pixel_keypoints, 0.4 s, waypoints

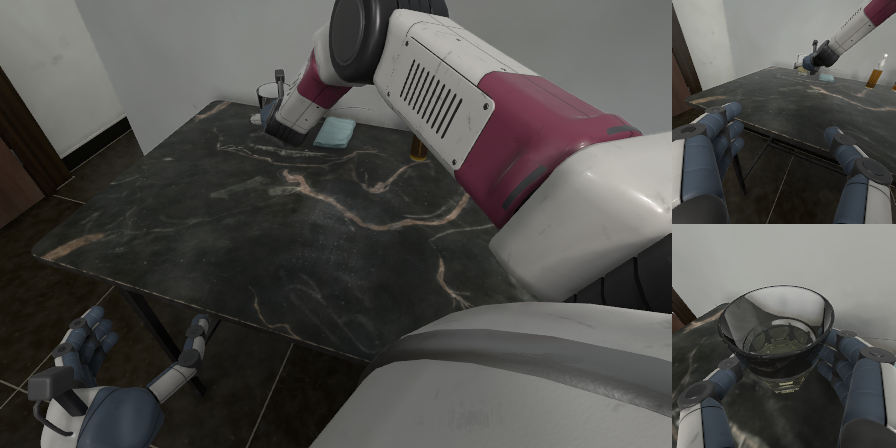R -140 -266 869, -22 -34 91, 97 -18 17, 81, tips 0 -51 145, 23 48 147, 0 48 147, -23 48 147. L -219 124 418, -5 -57 82, 100 -4 4, 95, tips 0 57 145, 23 -56 147, 0 -55 147, -23 -56 147. Camera 472, 0 -71 -71

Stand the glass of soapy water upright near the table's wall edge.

R447342499416341497468332502t500490500i500513500m500513500r500513500 L264818499365652500262660499t500500500i500500500m500500500r500500500
